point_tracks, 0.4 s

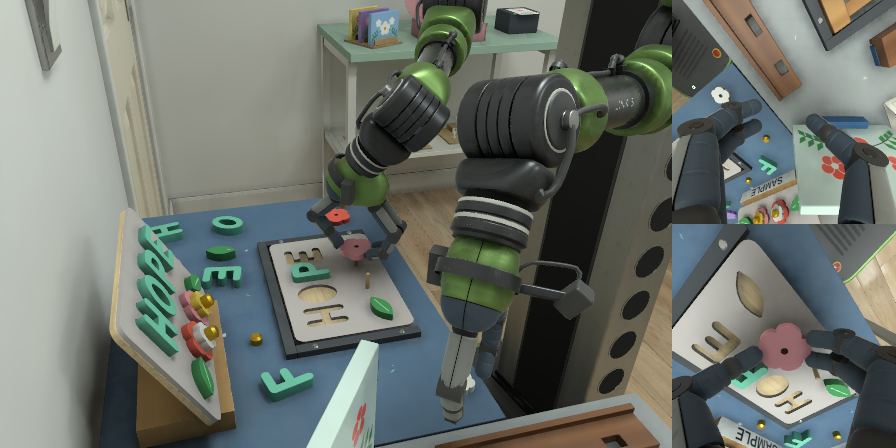R 30 41 874, 0 87 50, 93 18 -32, 39, tips 0 -29 128, 12 28 131, -12 27 130. L 115 143 529, 0 87 50, -43 45 -78, 45, tips 0 32 145, 12 -31 146, -12 -31 146. Base. Camera 1268, 0 -87 -50
0: (356.3, 177.9, 0.815)
1: (336.6, 246.8, 0.884)
2: (373.7, 254.6, 0.865)
3: (0.000, -0.029, 0.128)
4: (0.012, 0.028, 0.131)
5: (-0.012, 0.027, 0.130)
10: (479.5, 271.9, 0.469)
11: (452.5, 406.4, 0.504)
12: (471.6, 358.5, 0.555)
13: (0.000, 0.032, 0.145)
14: (0.012, -0.031, 0.146)
15: (-0.012, -0.031, 0.146)
base: (0.000, 0.000, 0.000)

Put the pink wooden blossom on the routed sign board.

0: (356.1, 192.7, 0.825)
1: (341.2, 260.6, 0.892)
2: (368.6, 266.6, 0.878)
3: (0.000, -0.025, 0.128)
4: (0.012, 0.025, 0.130)
5: (-0.012, 0.024, 0.129)
10: (479.6, 272.1, 0.469)
11: (452.5, 406.9, 0.503)
12: (471.8, 358.6, 0.555)
